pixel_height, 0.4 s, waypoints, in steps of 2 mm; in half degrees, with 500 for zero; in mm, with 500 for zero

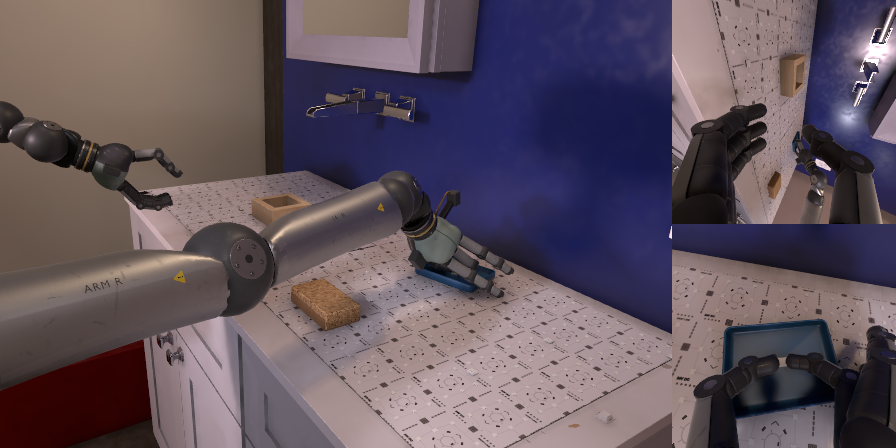R 232 407 904, 56 72 40, 68 -13 -72, 6, tips 0 -14 129, 23 93 137, 0 9 131, -23 94 136. L -336 307 1076, 83 43 34, 40 -90 17, 40, tips 0 30 145, 23 -28 146, 0 -28 147, -23 -28 146. Camera 1311, 1 34 94, 100 -3 0

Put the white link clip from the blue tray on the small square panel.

R456268454500500500494t500504499i500490506m500493496r500496502 L168185502500500500501t500500500i500500500m500499500r500500500
